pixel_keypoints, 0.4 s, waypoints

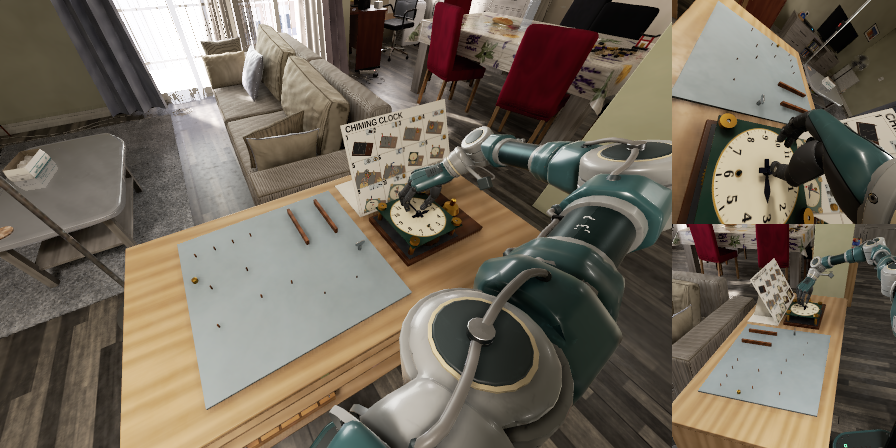R 230 -52 752, -8 63 77, -100 -3 -7, 30, tips 15 24 124, 23 69 125, 6 69 125, -10 40 66, -21 39 60. Base. Head -49 47. Camera 640, 0 -68 -73

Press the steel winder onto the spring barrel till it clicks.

R564429459563485448546475473t500500499i500500500m500500500r500500500l500500500 B500500500 E501500
